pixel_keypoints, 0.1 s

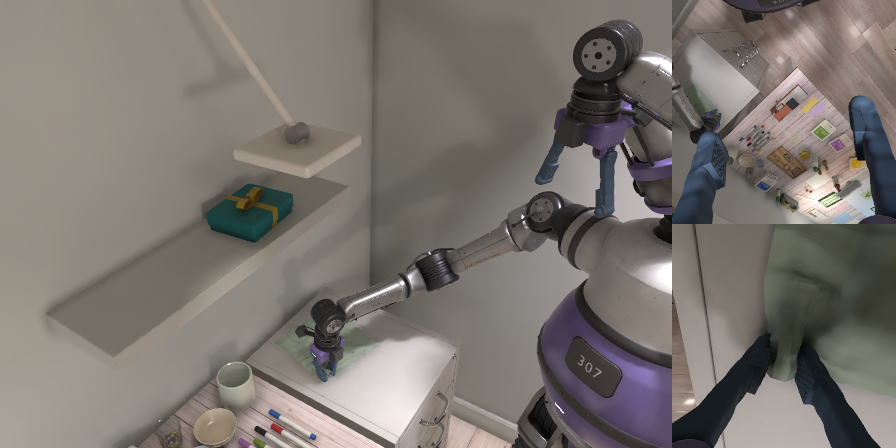R -25 401 1409, -2 82 57, 73 -38 57, 12. L 359 -49 793, 2 85 53, 44 46 -77, 100. Camera 1816, -2 -85 -52

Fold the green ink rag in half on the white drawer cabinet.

R492674504487724505494716501 L753337500
